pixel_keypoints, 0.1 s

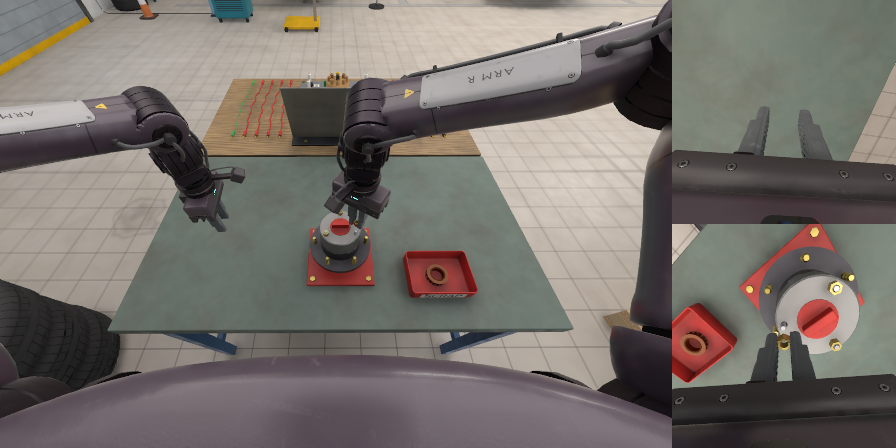R 50 -7 569, 0 57 82, -84 -44 31, 12. L -287 -7 604, 0 57 82, 9 82 -57, 30. Base. Head 0 55. Camera 686, 0 -57 -82

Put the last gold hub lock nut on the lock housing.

R524445512524500513516494507 L364445501 B500500500 E501500
